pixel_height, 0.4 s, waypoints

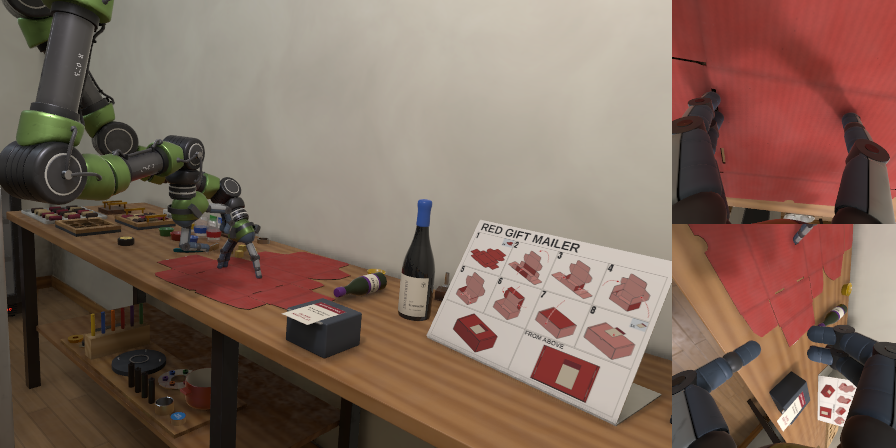R -270 296 1242, 50 74 45, 60 -67 44, 46, tips 0 -32 130, 12 31 131, -12 31 131. L -261 447 1526, 0 100 0, 83 0 -56, 126, tips 0 76 145, 12 -75 146, -12 -76 146. Base. Camera 463, 1 19 98, 100 -7 0

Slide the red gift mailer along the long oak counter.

R217240166500500500500t500500500i500500500m500500500 L232275005500516500497t500498501i500504502m500504502 B500500500
